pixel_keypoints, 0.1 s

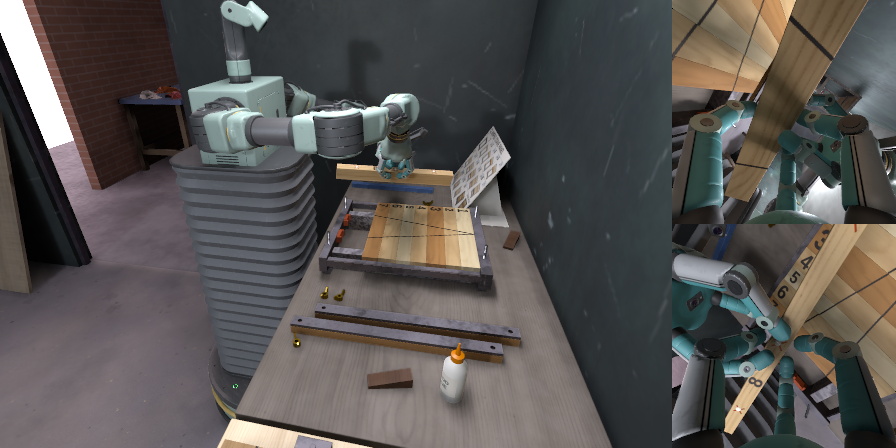R 177 -159 1140, 6 54 84, -3 84 -54, 32, tips 0 -32 147, 16 12 144, -16 13 144. L 178 -168 1155, -1 80 -60, 85 -31 -43, 39, tips 0 23 144, 35 -21 147, -19 -4 142. Base. Camera 663, -3 -88 -48

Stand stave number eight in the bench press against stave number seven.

R559379500556410503557433498t500501500i508502502m491502502 L553379500563413502549421497t500493497i474518490m512497496 B500500500
